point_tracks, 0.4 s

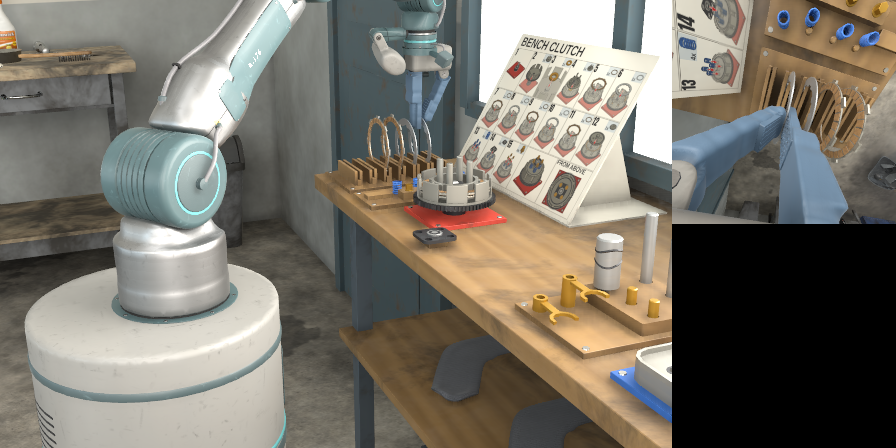R 164 -203 1673, 2 95 32, -95 12 -29, 1. Base. Camera 437, -3 -95 -31
0: (418.7, 59.5, 1.634)
1: (422.4, 120.2, 1.676)
2: (412.9, 121.0, 1.670)
base: (0.000, 0.000, 0.000)

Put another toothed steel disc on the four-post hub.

0: (422.3, 41.4, 1.595)
1: (426.4, 104.1, 1.636)
2: (416.5, 104.7, 1.632)
